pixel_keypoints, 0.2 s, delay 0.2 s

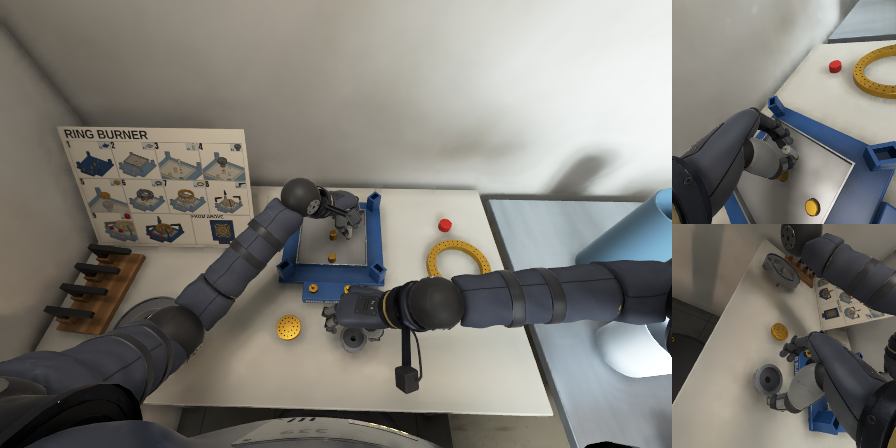R 33 209 575, 0 58 82, -96 -24 17, 62, tips 15 8 125, 23 85 125, 6 85 125, -10 40 66, -22 39 59. L 32 8 734, 15 64 75, -53 70 -48, 15, tips 15 -31 124, 24 -61 125, 7 -62 126, -10 -43 56, -22 -42 51. Base. Head 6 54. Camera 672, 0 -58 -81

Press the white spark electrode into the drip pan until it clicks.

R520626500535666501497649499t500500500i500500500m500500500r500501499l501500500 L508452486507511490516493495t500501500i499498500m499499500r500502506l501502506 B500500500 E500500
